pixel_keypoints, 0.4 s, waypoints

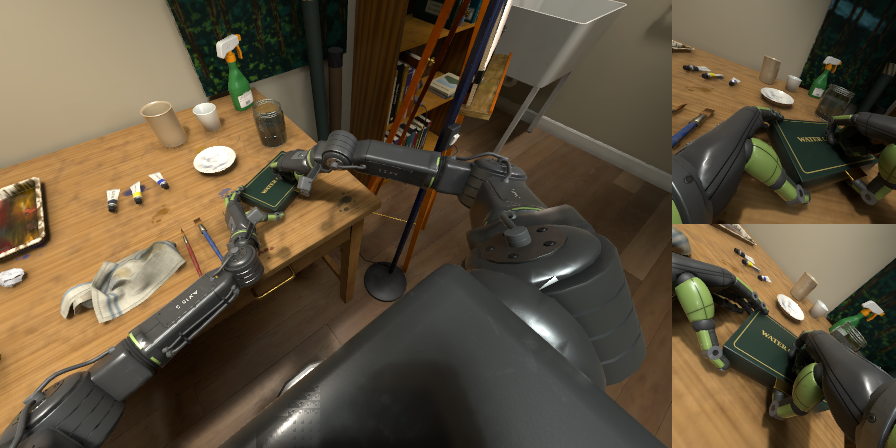R -124 -103 709, -19 48 85, -85 -52 11, 32, tips 16 14 108, 16 78 106, 6 43 74, -10 40 66, -21 39 60. L -199 -56 680, 34 -38 86, 86 50 -12, 96, tips 18 19 119, 25 -109 122, 2 -116 122, -14 -112 119, -28 -104 102. Camera 542, 0 -59 -81

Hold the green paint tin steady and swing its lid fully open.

R450393503461449495448439502t500502499i499500502m500500500r500500500l500500500 L394495510443486511407453507t495475505i494514503m503518503r503508503l500500500
